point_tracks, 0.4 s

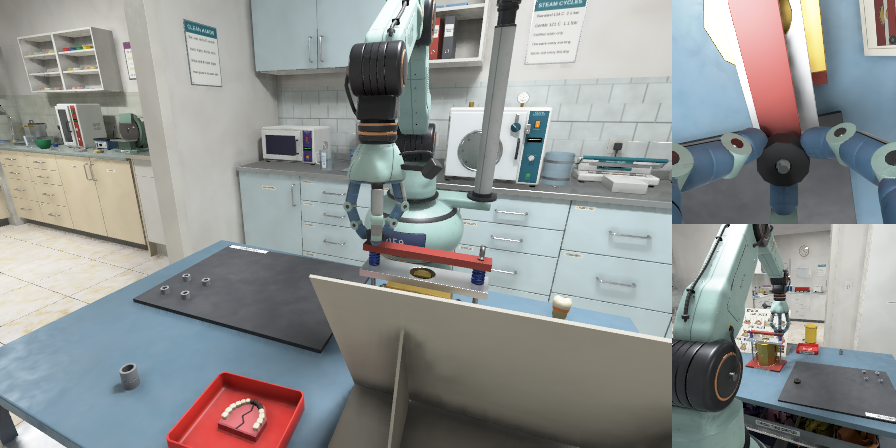R 66 15 572, 2 95 32, -90 15 -40, 25, tips 0 -20 146, 18 10 146, -18 10 146. Base. Camera 1262, 0 -95 -32
0: (375.9, 160.1, 0.533)
1: (385.7, 229.7, 0.581)
2: (362.8, 234.1, 0.563)
3: (0.000, -0.020, 0.146)
4: (0.018, 0.010, 0.146)
5: (-0.018, 0.010, 0.146)
base: (0.000, 0.000, 0.000)

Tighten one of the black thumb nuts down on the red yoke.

0: (376.3, 159.9, 0.535)
1: (382.9, 232.9, 0.567)
2: (365.9, 230.5, 0.579)
3: (0.000, -0.007, 0.141)
4: (0.002, 0.004, 0.138)
5: (-0.001, -0.002, 0.137)
